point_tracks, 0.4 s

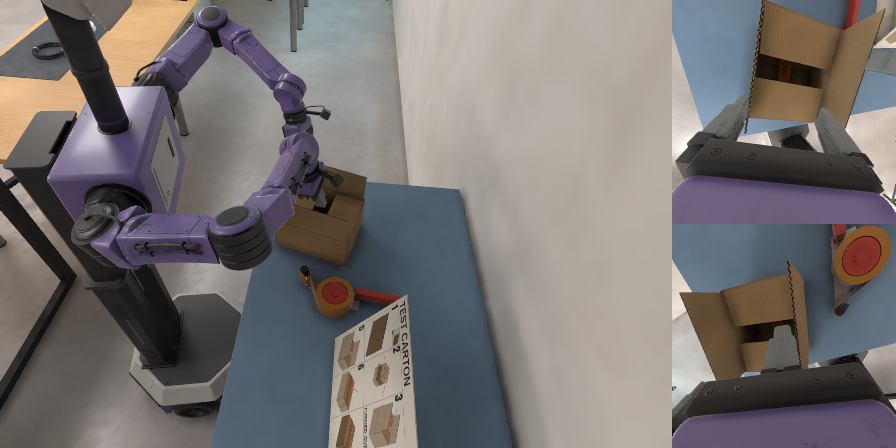R -43 -61 1112, 21 54 81, -31 83 -47, 0. L -91 -194 1210, 17 84 52, -30 55 -78, 94. Base. Camera 1054, 6 -65 -76
0: (308.2, 173.4, 1.015)
1: (320.7, 198.2, 1.117)
2: (318.3, 204.0, 1.108)
10: (296.2, 121.0, 1.147)
11: (298.1, 167.5, 1.165)
12: (311.5, 151.6, 1.254)
base: (0.000, 0.000, 0.000)

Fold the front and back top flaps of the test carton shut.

0: (281.6, 194.9, 0.978)
1: (296.6, 212.0, 1.089)
2: (294.0, 218.5, 1.082)
10: (308.8, 112.0, 1.188)
11: (307.1, 156.5, 1.187)
12: (318.6, 147.0, 1.286)
